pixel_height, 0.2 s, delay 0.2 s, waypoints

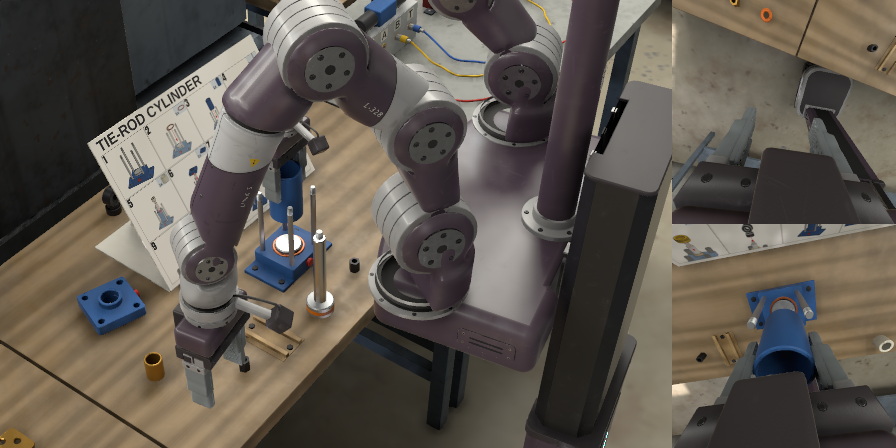R -85 1140 1349, 1 100 0, 57 -1 82, 59. L -147 1021 834, 0 100 1, 44 -1 90, 66. Base. Camera 1321, 0 67 74, 100 0 0

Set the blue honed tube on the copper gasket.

R286208124500500500490 L218374300 B500500500
